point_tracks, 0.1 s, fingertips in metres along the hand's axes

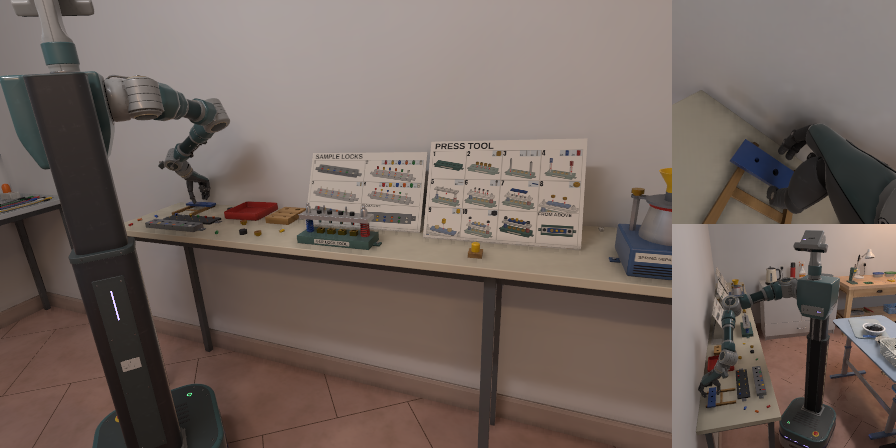R -607 -113 1820, 9 94 32, 43 -32 84, 47, tips 15 16 125, 23 78 125, 6 77 125, -10 41 66, -22 39 60. Base. Camera 457, -8 -95 -31
0: (193.2, 171.1, 1.782)
1: (193.2, 199.7, 1.792)
2: (203.9, 195.6, 1.848)
3 thumb: (0.015, 0.016, 0.125)
4 index: (0.023, 0.078, 0.125)
5 middle: (0.006, 0.077, 0.125)
6 ring: (-0.010, 0.041, 0.066)
7 little: (-0.022, 0.039, 0.060)
base: (0.000, 0.000, 0.000)

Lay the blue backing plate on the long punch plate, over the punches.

0: (194.0, 173.8, 1.785)
1: (194.5, 202.1, 1.798)
2: (203.8, 198.5, 1.848)
3 thumb: (0.015, 0.020, 0.125)
4 index: (0.023, 0.073, 0.125)
5 middle: (0.006, 0.072, 0.125)
6 ring: (-0.010, 0.040, 0.065)
7 little: (-0.021, 0.039, 0.059)
